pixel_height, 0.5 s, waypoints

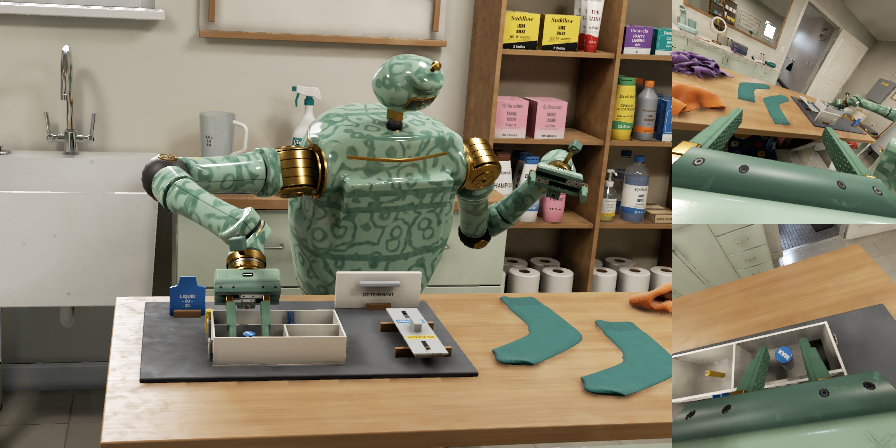R -113 601 1507, 12 66 -74, -99 1 -15, 43. L 541 473 2197, -21 7 -97, -96 -19 20, 110. Base. Camera 652, 1 26 97, 100 -5 0

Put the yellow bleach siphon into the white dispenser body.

R248325071500500500500 L556189179500500500500 B500500500
